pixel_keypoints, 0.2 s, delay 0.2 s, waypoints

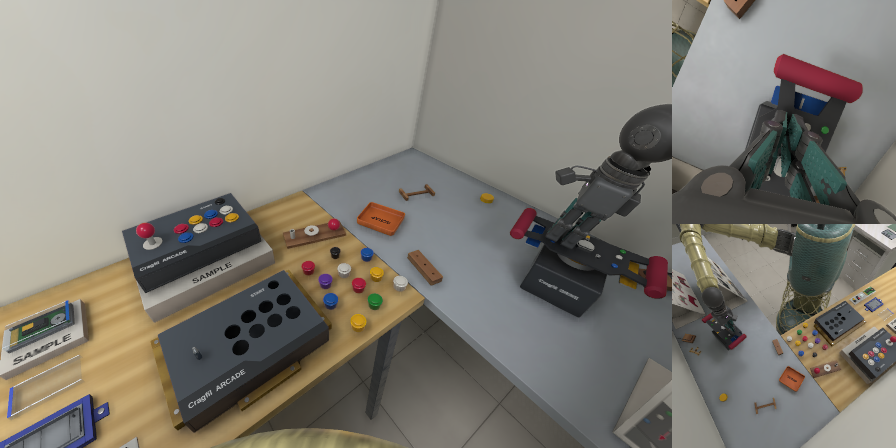R 479 22 624, -9 70 71, 64 -50 58, 6. Base. Camera 575, 0 -76 -65

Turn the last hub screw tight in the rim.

R768448498729526482723511497 B500500500
